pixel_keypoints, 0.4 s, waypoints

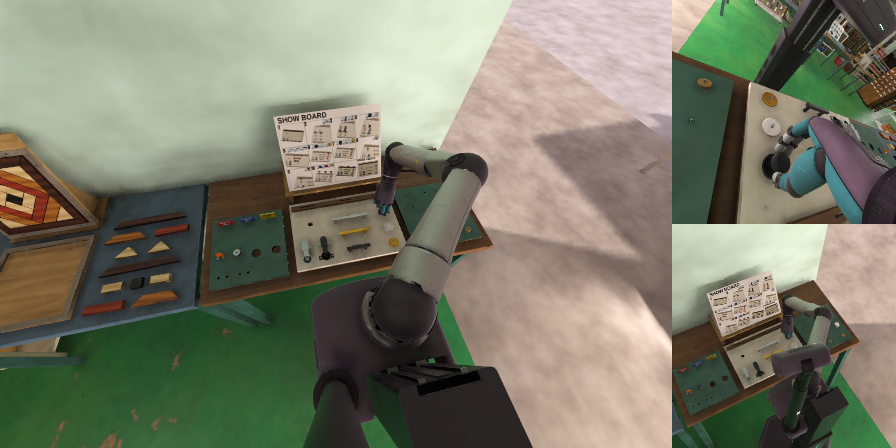R 208 -65 984, 0 50 87, -28 83 -48, 28, tips 10 22 124, 25 62 125, 6 67 125, -10 43 56, -22 42 51. Base. Head -12 60. Camera 1751, 0 -50 -87

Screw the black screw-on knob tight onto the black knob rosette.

R553449503541468502552482503t504497499i499510500m500506500r500498508l501498505 B500500500 E501500
